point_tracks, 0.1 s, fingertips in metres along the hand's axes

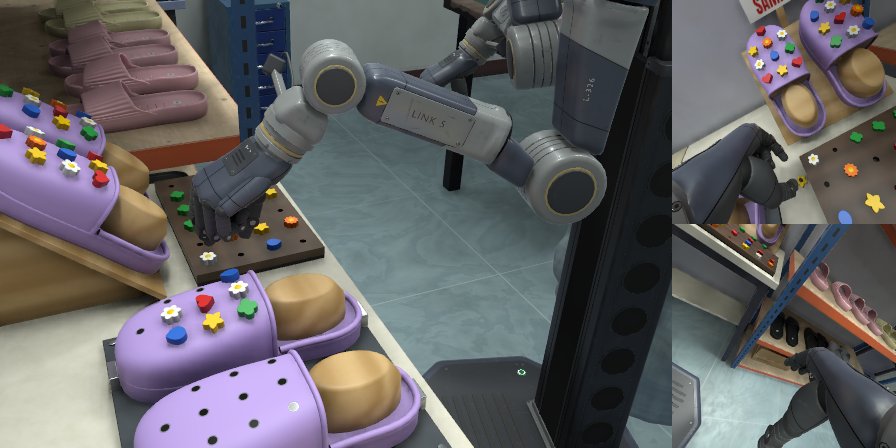R 197 -195 1333, -1 86 51, -100 4 -9, 96, tips 15 -12 123, 21 106 124, 4 106 125, -13 107 122, -28 104 102. L -132 11 842, -9 74 66, 91 -20 35, 15, tips 15 -26 124, 15 -69 125, 6 -43 74, -10 -40 66, -21 -39 59. Base. Camera 523, 1 -86 -51
0: (442.7, 60.7, 1.272)
1: (466.5, 121.0, 1.338)
2: (407.3, 122.4, 1.328)
3 thumb: (0.015, -0.012, 0.123)
4 index: (0.021, 0.106, 0.124)
5 middle: (0.004, 0.106, 0.125)
6 ring: (-0.013, 0.107, 0.122)
7 little: (-0.028, 0.104, 0.102)
10: (224.6, 151.7, 0.763)
11: (240.3, 228.8, 0.849)
12: (212.1, 234.9, 0.836)
13 thumb: (0.015, -0.026, 0.124)
14 index: (0.015, -0.069, 0.125)
15 middle: (0.006, -0.043, 0.074)
16 ring: (-0.010, -0.040, 0.066)
17 little: (-0.021, -0.039, 0.059)
base: (0.000, 0.000, 0.000)

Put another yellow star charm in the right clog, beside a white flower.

10: (227.0, 168.9, 0.771)
11: (241.8, 242.0, 0.859)
12: (212.4, 248.3, 0.846)
13 thumb: (0.015, -0.024, 0.124)
14 index: (0.015, -0.070, 0.125)
15 middle: (0.006, -0.044, 0.074)
